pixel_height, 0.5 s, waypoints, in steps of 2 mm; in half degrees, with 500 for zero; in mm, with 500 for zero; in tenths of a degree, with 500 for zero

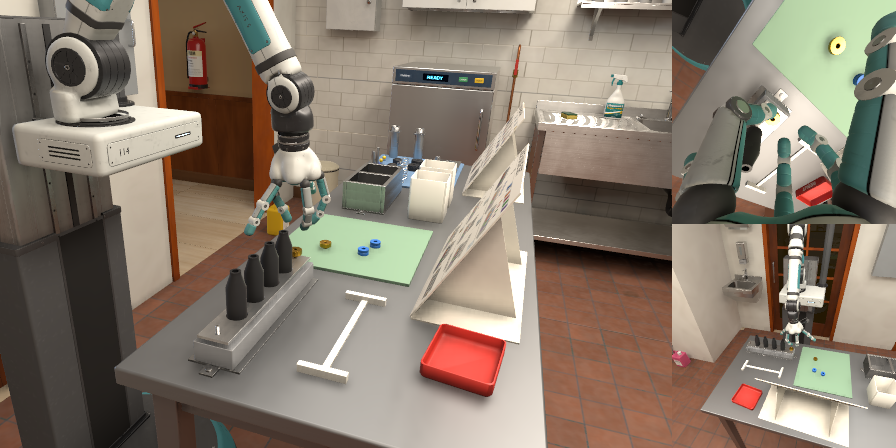R -61 359 953, 7 99 8, 87 -2 -49, 38, tips 0 -27 147, 113 -37 129, 16 22 147, -16 22 147, -112 -36 129. Base. Camera 1348, 1 36 93, 100 -4 0

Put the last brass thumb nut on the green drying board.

R294246467491504508497t500503500i500500500m498498500r501498500l500500500 B500500500
